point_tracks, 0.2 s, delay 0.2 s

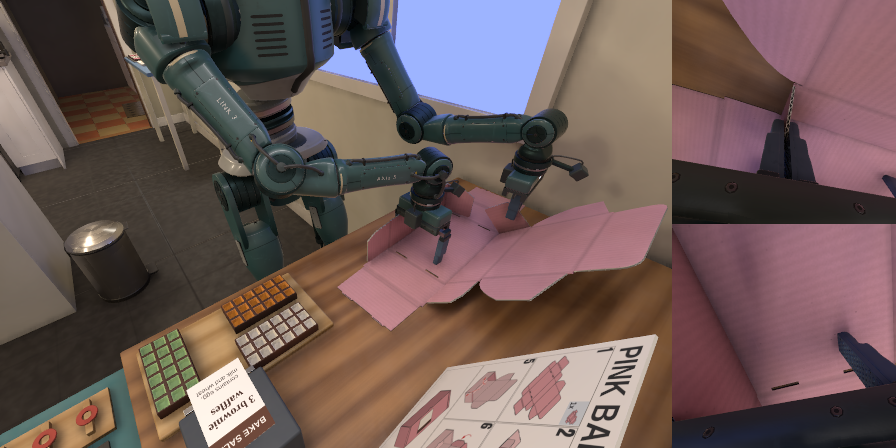R 194 50 750, 1 79 61, 62 47 -63, 109. L 415 -26 738, 8 75 65, -68 52 -51, 3. Base. Camera 514, -3 -80 -60
0: (424.2, 202.1, 0.677)
1: (396.2, 230.9, 0.790)
2: (438.6, 258.8, 0.709)
10: (528.2, 167.6, 0.659)
11: (509.7, 214.4, 0.732)
12: (513.5, 209.5, 0.743)
base: (0.000, 0.000, 0.000)

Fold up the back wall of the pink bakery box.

0: (424.6, 210.4, 0.681)
1: (394.0, 235.0, 0.796)
2: (435.1, 266.1, 0.719)
10: (501.9, 166.4, 0.693)
11: (490.5, 212.7, 0.760)
12: (493.9, 207.4, 0.774)
